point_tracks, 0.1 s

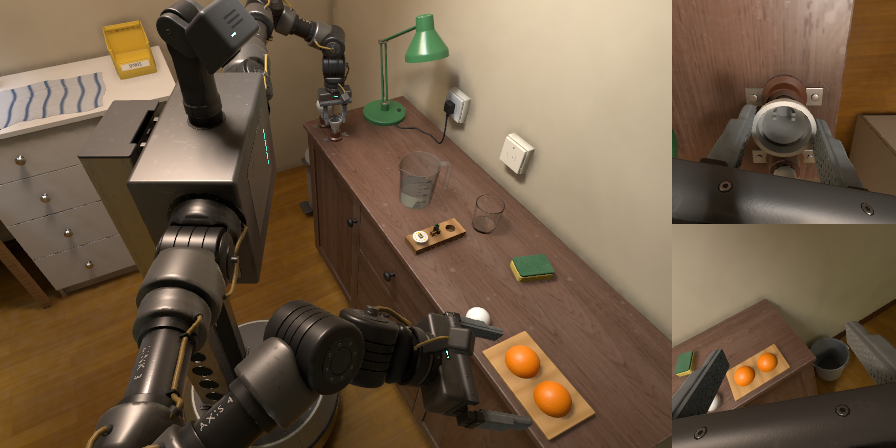R 219 197 584, 91 26 32, 3 73 -68, 110. L -3 -375 1609, 2 69 73, -98 15 -12, 52. Base. Camera 984, -1 -69 -72
0: (425.3, 358.3, 0.546)
1: (489.9, 329.5, 0.629)
2: (518.4, 425.6, 0.540)
10: (333.5, 88.4, 1.522)
11: (324.3, 119.9, 1.604)
12: (343.9, 117.4, 1.613)
base: (0.000, 0.000, 0.000)

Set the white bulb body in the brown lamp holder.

0: (425.3, 357.8, 0.547)
1: (489.9, 329.0, 0.629)
2: (518.4, 424.9, 0.540)
10: (333.6, 89.2, 1.524)
11: (322.8, 120.7, 1.606)
12: (345.1, 118.1, 1.616)
